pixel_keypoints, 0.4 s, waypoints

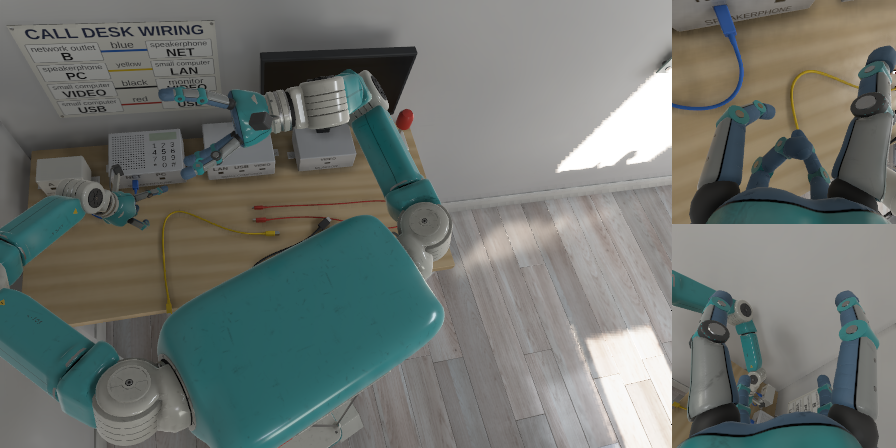R -220 -132 666, -95 24 -20, -30 -86 42, 126, tips 0 -73 123, 72 0 123, 0 72 123, -72 0 123. L -491 -21 1178, 16 18 97, 72 -69 0, 63, tips 0 94 111, 22 0 123, 0 17 79, -21 0 123. Base. Camera 1196, 15 -44 -89

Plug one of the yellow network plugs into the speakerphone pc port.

R427336500 L275480495321497486294513494t500500500i500500501m500500500r500500500 B500500500
